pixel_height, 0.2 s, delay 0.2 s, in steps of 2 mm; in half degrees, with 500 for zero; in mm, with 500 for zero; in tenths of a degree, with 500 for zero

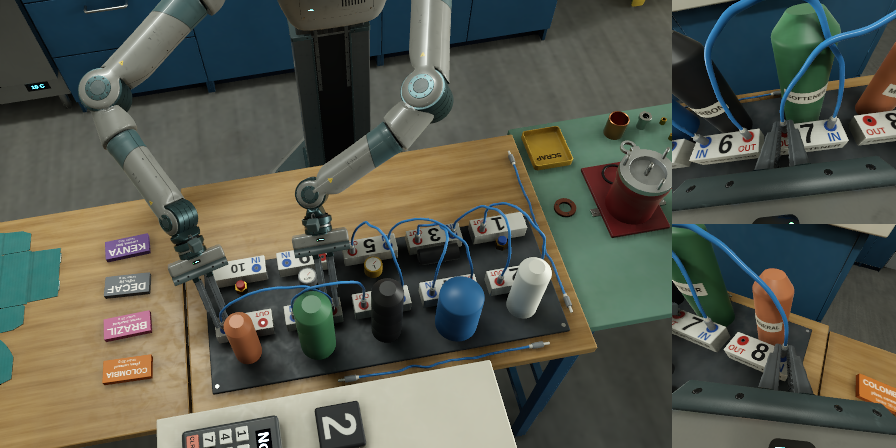R -338 1444 668, 32 64 -70, -91 0 -42, 12. L -83 1445 712, 13 64 -76, -99 0 -17, 12. Base. Camera 2326, -4 84 54, 100 5 0

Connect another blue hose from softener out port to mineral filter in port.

R222324426504501502488 L330305427505500500488 B500500500
